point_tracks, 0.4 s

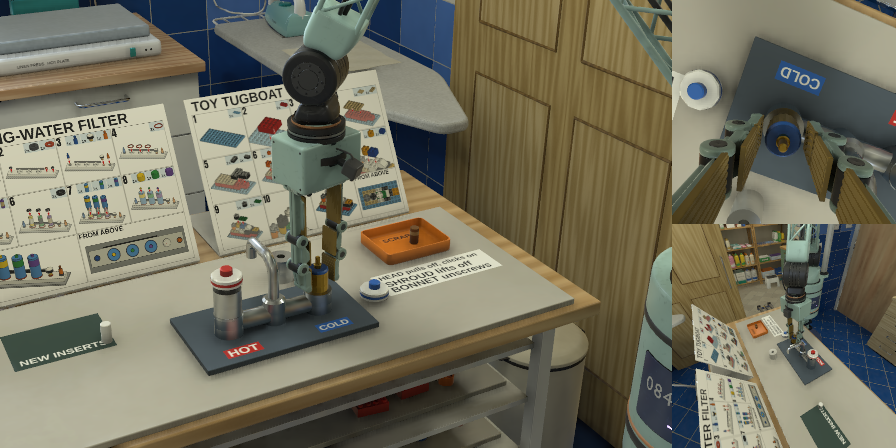R -31 75 1623, -1 90 44, -74 29 -60, 46. Camera 886, 1 -90 -44
0: (315.6, 202.7, 1.570)
1: (330.8, 262.6, 1.643)
2: (300.5, 275.4, 1.604)

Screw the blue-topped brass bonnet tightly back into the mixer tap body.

0: (315.8, 202.7, 1.570)
1: (322.3, 266.2, 1.632)
2: (309.5, 271.6, 1.615)
